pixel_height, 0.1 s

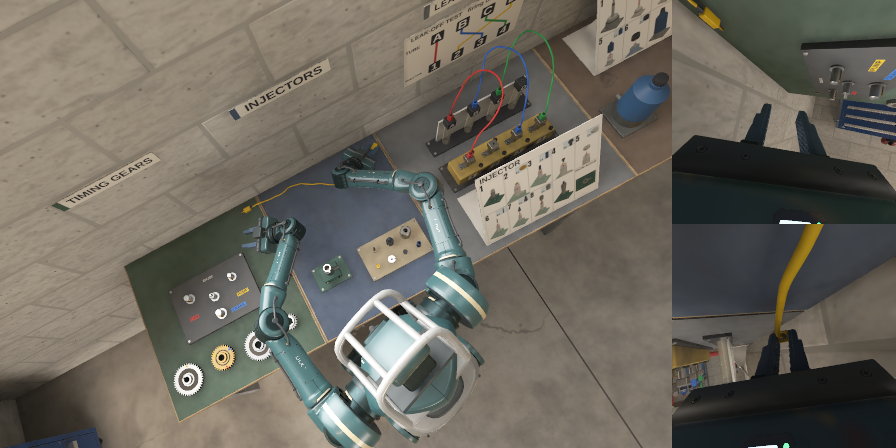R -79 1482 716, 46 53 72, -84 0 54, 14. L -493 1390 374, -87 50 2, -2 1 -100, 36. Base. Camera 1535, -13 95 28, 99 14 0

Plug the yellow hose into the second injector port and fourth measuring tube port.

R372157065498497501486 B500500500
